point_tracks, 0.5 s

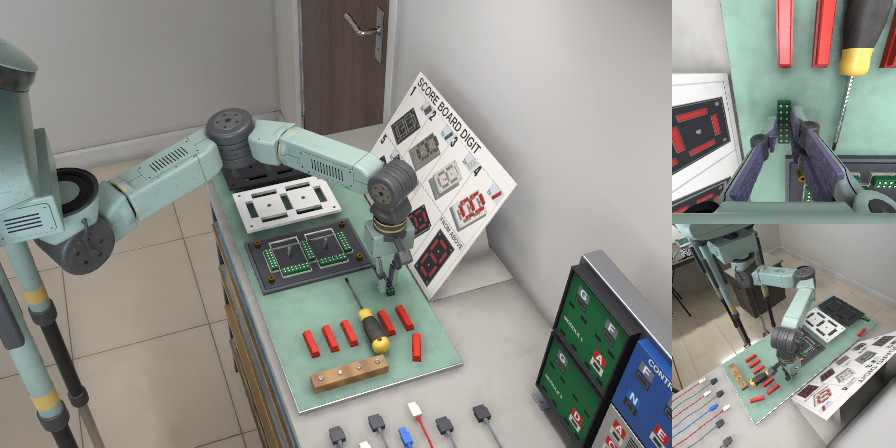R 101 110 1485, 0 74 67, -94 23 -24, 15. Base. Camera 1115, 0 -74 -67
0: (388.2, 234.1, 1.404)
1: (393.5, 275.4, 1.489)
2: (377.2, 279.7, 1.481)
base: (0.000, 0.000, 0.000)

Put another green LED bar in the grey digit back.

0: (381.1, 204.1, 1.376)
1: (384.7, 247.7, 1.462)
2: (372.0, 252.9, 1.451)
